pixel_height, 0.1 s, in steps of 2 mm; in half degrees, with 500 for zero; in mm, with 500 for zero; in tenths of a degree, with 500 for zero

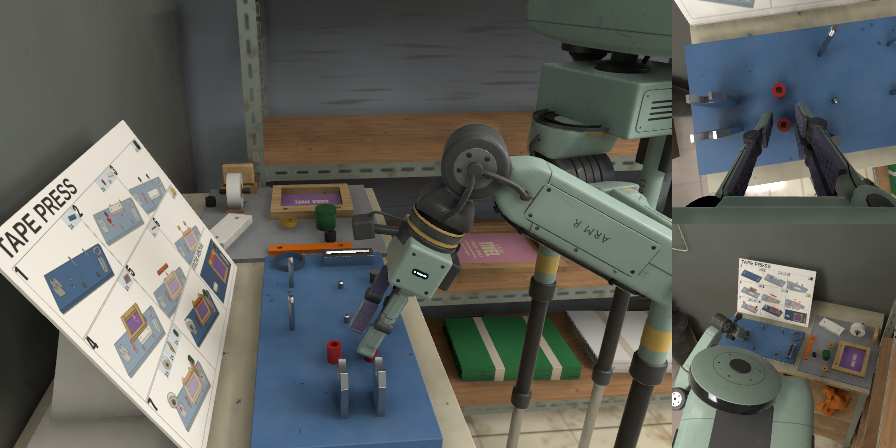R 42 398 547, -42 91 3, 7 0 100, 28. Base. Camera 1311, 0 42 91, 100 0 0

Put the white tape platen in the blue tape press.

R367308471501498499539 B500500500
